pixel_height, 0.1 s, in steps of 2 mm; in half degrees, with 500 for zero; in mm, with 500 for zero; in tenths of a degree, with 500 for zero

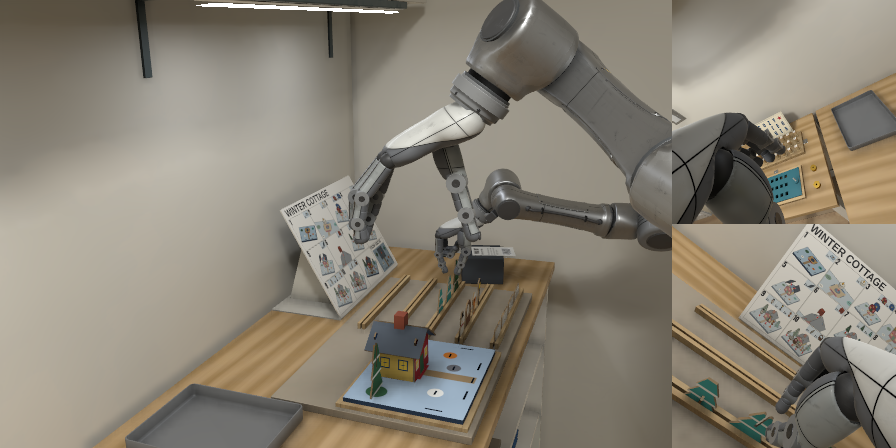R 259 554 1547, -3 100 2, -91 -4 40, 4, tips 16 35 135, 17 65 136, 7 47 81, -11 43 72. L 86 216 741, 0 100 0, 99 0 -13, 104, tips 9 10 133, 25 -112 135, 6 -113 135, -11 -113 131. Base. Camera 1465, -1 27 96, 100 3 0

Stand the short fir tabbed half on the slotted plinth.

R449275446499500499496t501507500i501494500m500500500r500500500 L417228624500500500500 B500500500
